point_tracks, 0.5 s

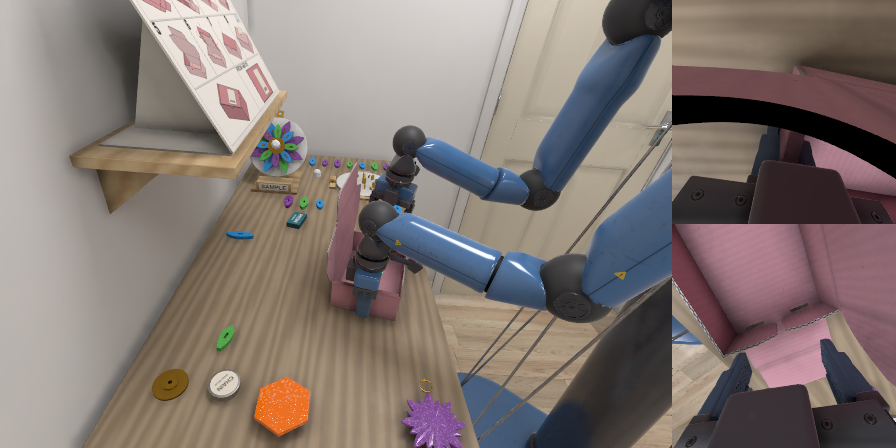R 131 -2 930, -16 83 54, -89 -35 27, 79. L 60 183 778, -9 85 52, 24 -49 84, 13. Base. Camera 576, 7 -85 -53
0: (396.6, 181.6, 0.865)
1: (402.8, 229.2, 0.916)
2: (367.4, 215.7, 0.943)
10: (369.9, 263.4, 0.716)
11: (363.7, 301.5, 0.792)
12: (361.0, 312.0, 0.764)
base: (0.000, 0.000, 0.000)

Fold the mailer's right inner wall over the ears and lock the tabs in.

0: (400.5, 172.9, 0.918)
1: (397.5, 219.7, 0.957)
2: (379.9, 204.0, 1.011)
10: (369.9, 271.2, 0.725)
11: (364.1, 310.0, 0.797)
12: (361.9, 319.0, 0.772)
